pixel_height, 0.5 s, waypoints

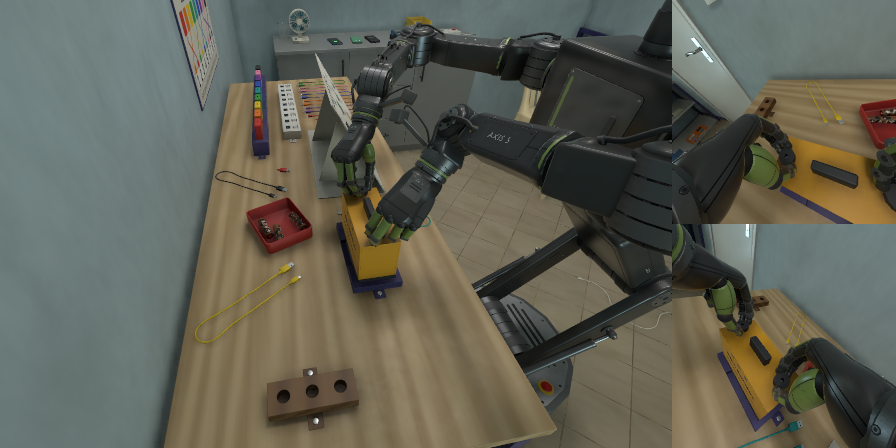R 57 427 592, 21 95 -23, -74 0 -68, 17, tips 15 32 124, 24 63 124, 6 65 124, -10 40 61, -21 40 55. L 82 427 457, -23 96 18, 60 0 80, 19, tips 16 -30 124, 23 -64 125, 6 -65 125, -10 -41 62, -21 -40 56. Base. Camera 566, 0 67 74, 100 0 0

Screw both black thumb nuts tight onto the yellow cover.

R362187139502579499485t502520493i498491497m500490496r500501496l500501497 L379230139500610500485t500481494i499508498m499509497r500499497l500500499 B500500500
